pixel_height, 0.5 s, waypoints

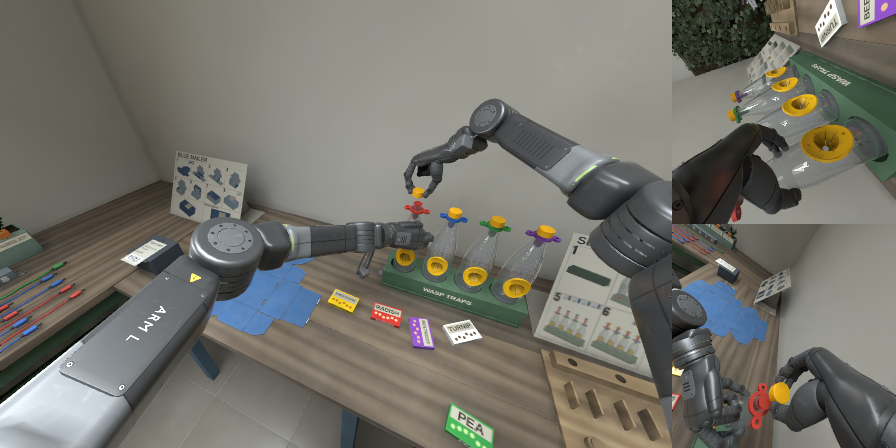R 223 307 569, -4 100 3, -75 -5 66, 24, tips 15 26 124, 24 65 126, 7 65 125, -10 43 56, -22 42 51. L 223 442 550, 37 37 85, -92 1 40, 52, tips 15 -13 125, 24 -82 126, 6 -80 125, -10 -41 57, -22 -41 51. Base. Head 0 36. Camera 647, 0 59 80, 100 0 0

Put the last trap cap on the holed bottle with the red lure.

R420193334510500511485t501509498i499496499m500495498r500500500l500500500 L410233205500500500485t503469493i499517498m500516496r500500500l501501500 B500500500 E501500
